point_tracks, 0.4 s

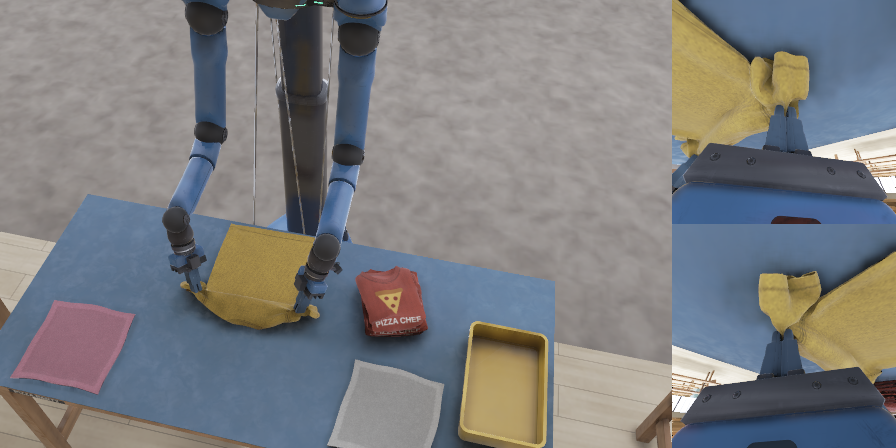R -420 189 1954, 17 90 40, 72 -39 58, 3. L -105 245 1913, -36 81 47, 46 59 -67, 4. Base. Camera 1691, 1 -64 -77
0: (184.4, 250.6, 1.906)
1: (191.5, 287.8, 1.947)
2: (198.0, 284.4, 1.961)
10: (312.9, 275.0, 1.857)
11: (300.7, 309.3, 1.905)
12: (297.3, 303.8, 1.921)
base: (0.000, 0.000, 0.000)

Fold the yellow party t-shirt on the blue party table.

0: (190.6, 252.3, 1.924)
1: (196.0, 288.6, 1.969)
2: (202.2, 285.3, 1.982)
10: (309.2, 274.7, 1.878)
11: (299.6, 308.6, 1.930)
12: (296.5, 303.7, 1.944)
